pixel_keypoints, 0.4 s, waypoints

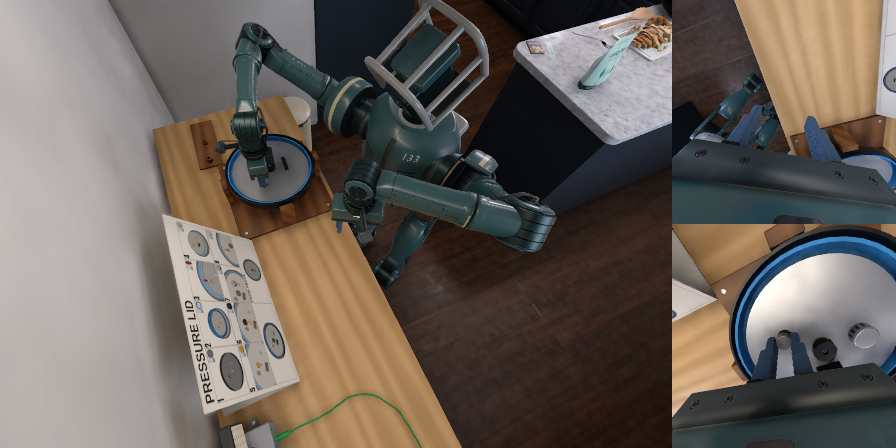R -215 -130 940, -3 47 88, -23 -86 46, 19. L 45 14 796, -3 47 88, -99 -12 3, 60. Base. Camera 901, 3 -47 -88

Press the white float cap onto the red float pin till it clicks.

R419396514428442515426430510 L522469500501504500533510500 B500500500
